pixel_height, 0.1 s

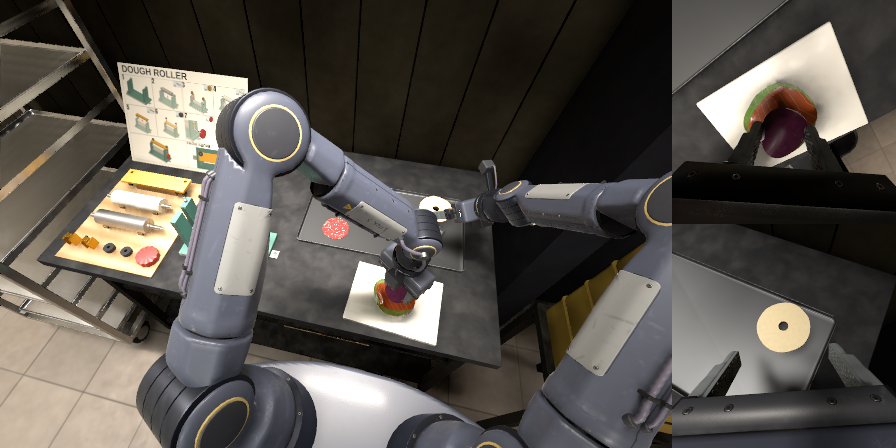R 313 647 520, -18 80 57, 95 0 30, 105. L 142 674 309, -1 100 0, 62 0 -78, 51. Base. Camera 748, 0 81 59, 100 0 0

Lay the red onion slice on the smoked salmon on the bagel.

R455209101 L397289068500500500499 B500500500
